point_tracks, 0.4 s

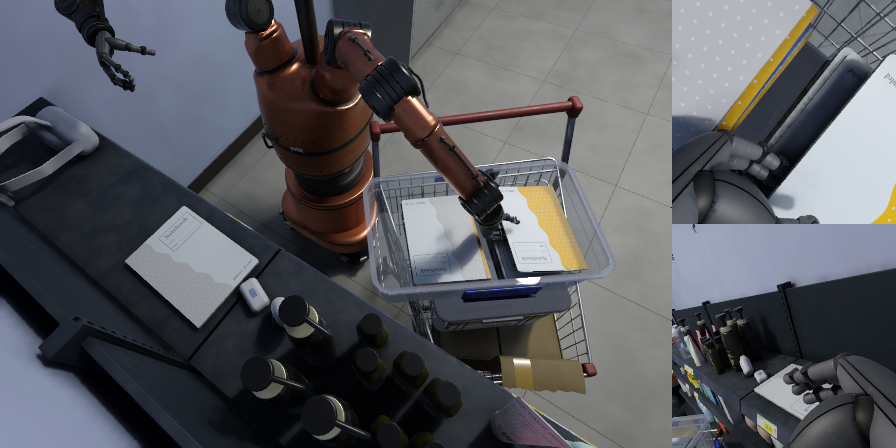R -428 -347 820, 93 33 17, -20 83 -52, 81, tips 13 -10 103, 18 89 104, 3 90 105, -11 90 102. L 445 3 961, 93 11 35, 36 -45 -81, 28, tips 12 -20 104, 18 -60 105, 4 -60 105, -10 -60 102. Camera 1757, -10 -50 -86
0: (82.3, 42.0, 0.799)
1: (150.0, 51.0, 0.846)
2: (128.4, 79.2, 0.794)
3: (0.013, -0.010, 0.103)
4: (0.018, 0.089, 0.104)
5: (0.003, 0.090, 0.105)
6: (-0.011, 0.090, 0.102)
10: (470.9, 218.8, 0.919)
11: (515.4, 220.0, 0.941)
12: (501.7, 228.4, 0.980)
13: (0.012, -0.020, 0.104)
14: (0.018, -0.060, 0.105)
15: (0.004, -0.060, 0.105)
16: (-0.010, -0.060, 0.102)

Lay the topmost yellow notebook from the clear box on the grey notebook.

0: (82.3, 42.0, 0.799)
1: (150.0, 51.0, 0.846)
2: (128.3, 79.2, 0.794)
10: (475.2, 218.1, 0.919)
11: (519.5, 219.4, 0.942)
12: (505.9, 227.7, 0.980)
13: (0.012, -0.019, 0.104)
14: (0.018, -0.058, 0.105)
